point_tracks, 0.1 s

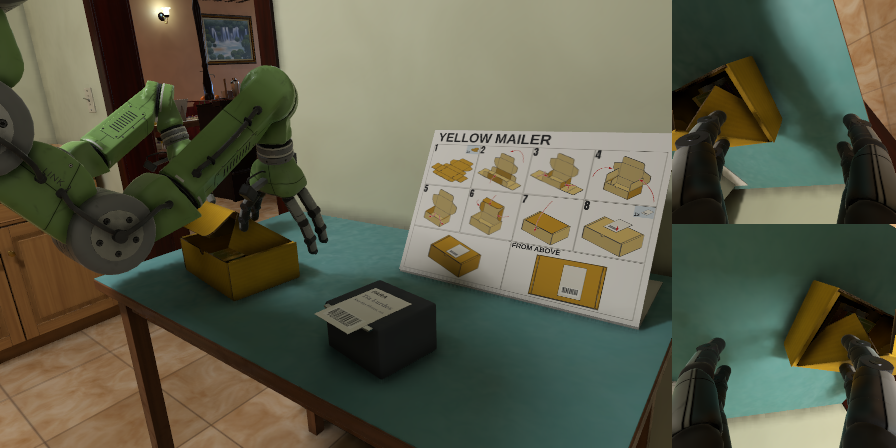R -98 12 869, 1 82 58, -88 -26 39, 126, tips 18 -74 147, 18 73 147, -18 75 146, -18 -74 147. L -312 -52 1130, 37 92 16, -24 -7 97, 126, tips 18 74 147, 18 -73 147, -18 -74 146, -18 74 147. Base. Camera 388, -8 -95 -29
0: (276.1, 171.4, 0.800)
1: (316.3, 240.5, 0.841)
2: (248.7, 219.0, 0.897)
3: (0.018, -0.074, 0.147)
4: (0.018, 0.073, 0.147)
5: (-0.018, 0.075, 0.146)
6: (-0.018, -0.074, 0.147)
10: (182.0, 153.6, 1.111)
11: (204.0, 200.5, 1.201)
12: (202.2, 202.1, 1.059)
13: (0.018, 0.074, 0.147)
14: (0.018, -0.073, 0.147)
15: (-0.018, -0.074, 0.146)
16: (-0.018, 0.074, 0.147)
base: (0.000, 0.000, 0.000)

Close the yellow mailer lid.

0: (282.6, 169.2, 0.812)
1: (320.5, 237.8, 0.855)
2: (249.0, 219.5, 0.897)
4: (0.018, 0.079, 0.144)
5: (-0.018, 0.072, 0.147)
10: (189.3, 152.5, 1.116)
11: (210.5, 200.1, 1.203)
12: (202.2, 202.6, 1.059)
14: (0.018, -0.079, 0.145)
15: (-0.018, -0.071, 0.148)
